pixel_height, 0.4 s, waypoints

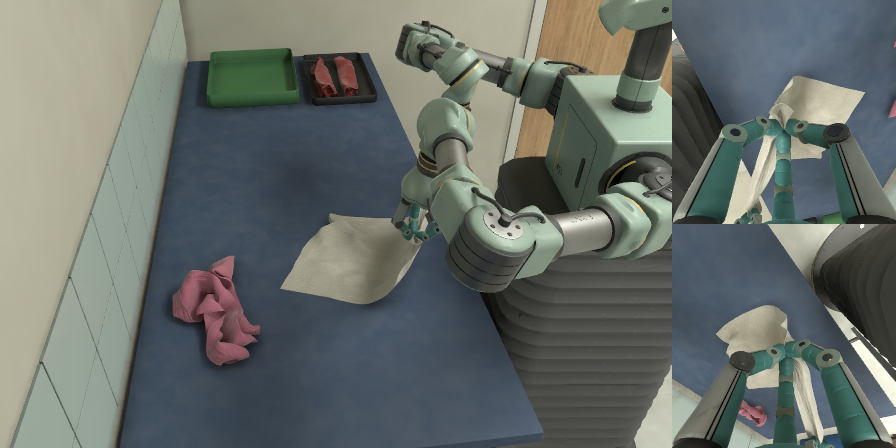R 216 698 1108, -14 99 5, 44 10 -89, 0, tips 0 -4 146, 8 3 146, -7 7 146. L 147 697 887, -15 99 4, -87 -11 -48, 2, tips 0 9 144, 7 -5 143, -7 -5 143. Base. Camera 874, 0 61 80, 100 0 0

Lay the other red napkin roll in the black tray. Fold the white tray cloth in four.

R436174169499500499550t500533473i461479460m536475460 L416236170500500499498t500487492i484510489m517511487 B500500500
